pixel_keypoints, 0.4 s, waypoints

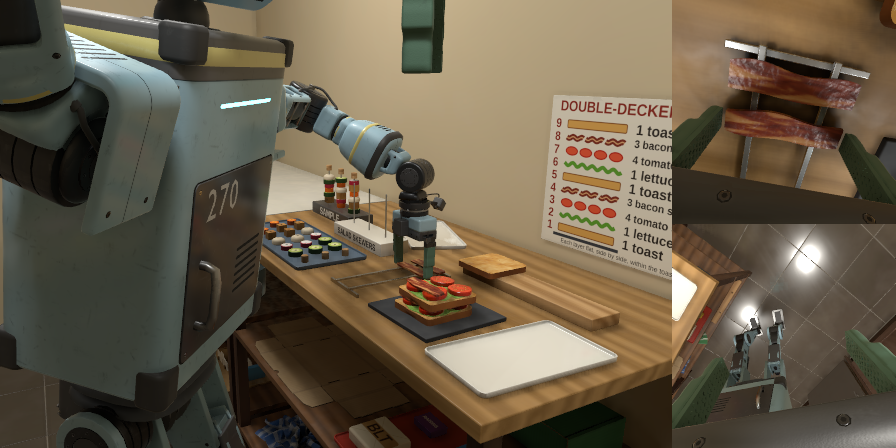R 71 -133 468, 1 97 25, -23 25 -94, 110. L 176 94 1335, 1 97 25, 45 22 -87, 110. Base. Camera 457, 0 -97 -25

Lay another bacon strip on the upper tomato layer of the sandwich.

R592084500 L577487501591574504561552497 B500500500
